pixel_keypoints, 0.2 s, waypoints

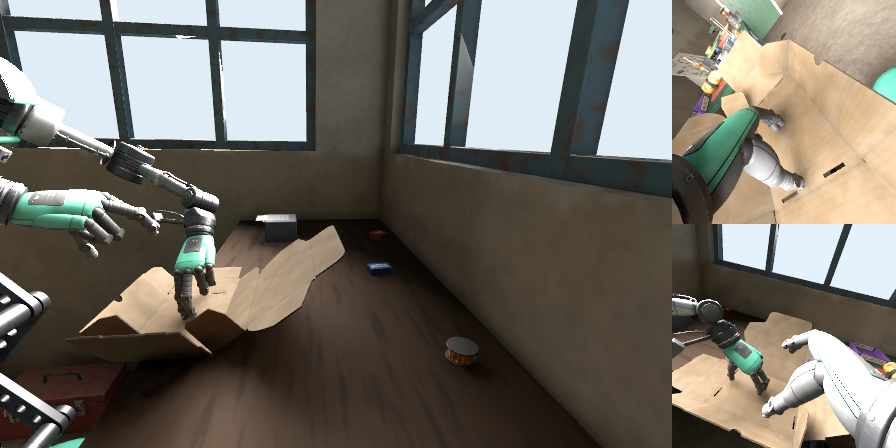R -363 27 555, 25 65 72, 92 -38 2, 95, tips 15 -8 124, 24 102 126, 7 101 125, -10 40 66, -22 39 60. L -299 164 706, 10 96 26, -7 -25 97, 85, tips 15 3 124, 21 -99 125, 6 -96 125, -10 -40 65, -21 -39 58. Base. Camera 360, 2 -97 -25

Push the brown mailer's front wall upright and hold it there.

R246430539251532499318514512t500500500m500500500r500500499l500500500 L348541505368602502352636513t500499500i502503501m500500500r500500500l501500499 B500500500
